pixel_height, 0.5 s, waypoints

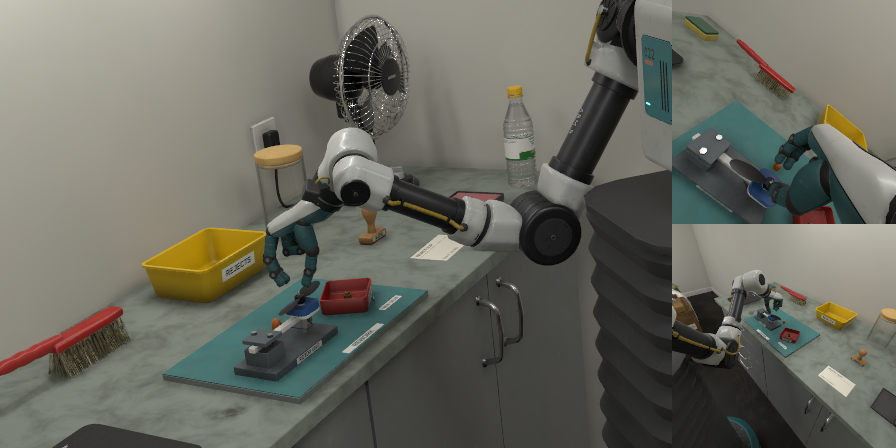R -152 623 1641, -8 100 -4, -90 -5 43, 25, tips 14 27 125, 24 66 125, 7 67 126, -10 40 64, -21 39 59. Base. Camera 742, -4 31 95, 99 14 0

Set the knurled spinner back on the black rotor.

R278277110505453498501t500500500i500500500m500500500r500500501l500500500 B500500500
